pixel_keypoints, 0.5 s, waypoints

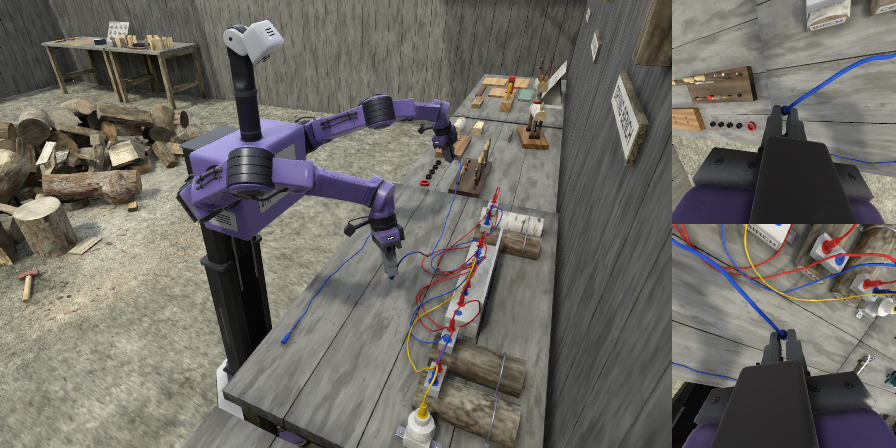R 145 120 1086, 20 93 32, 21 28 -94, 11. L 449 -264 1623, 38 68 62, -64 68 -36, 11. Base. Camera 883, -2 -85 -53

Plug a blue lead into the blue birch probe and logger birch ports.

R579517488601567484602573495 L627375458642414441642411444 B500500500
